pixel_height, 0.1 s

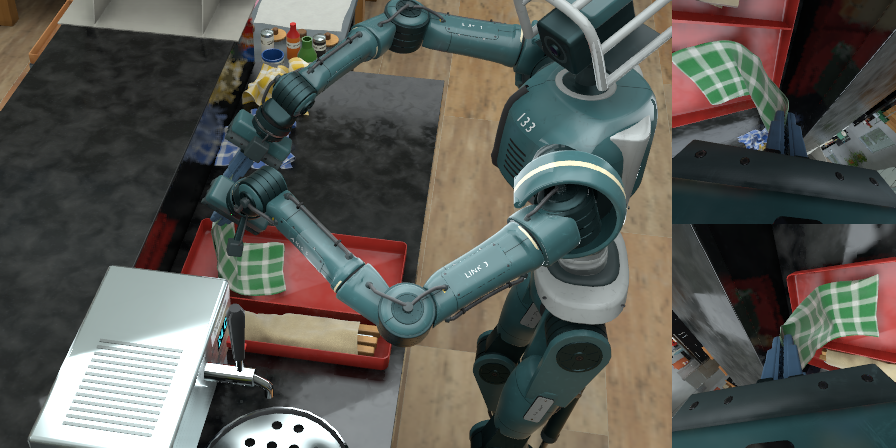R -180 1164 1415, -57 82 -9, 82 56 -12, 3. L -193 1179 1319, -42 75 52, -82 -56 13, 3. Base. Camera 1359, 1 67 74, 100 -1 0

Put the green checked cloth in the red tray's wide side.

R225178187501501503501 L214219171501500503501 B500500500
